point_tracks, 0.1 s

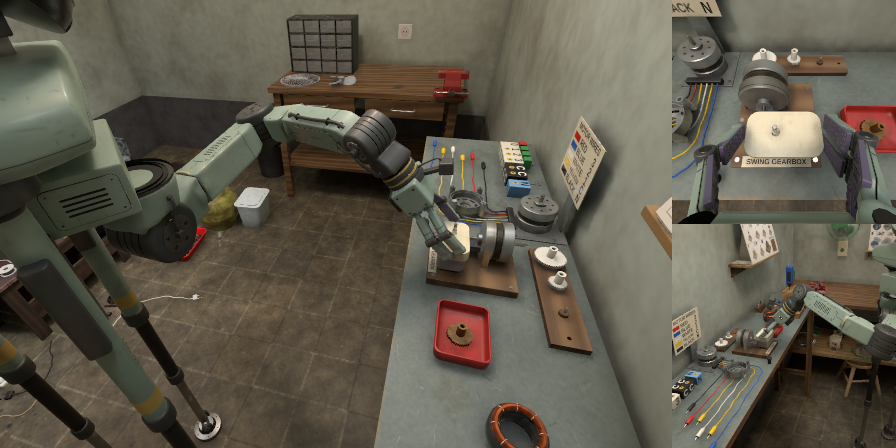R 223 18 673, 68 67 30, -27 60 -75, 93. Base. Camera 524, -4 -79 -62
0: (413.1, 188.2, 0.637)
1: (452.0, 214.9, 0.715)
2: (450.7, 252.0, 0.630)
base: (0.000, 0.000, 0.000)

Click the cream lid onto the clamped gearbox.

0: (412.8, 193.5, 0.644)
1: (451.0, 220.9, 0.719)
2: (449.7, 255.2, 0.641)
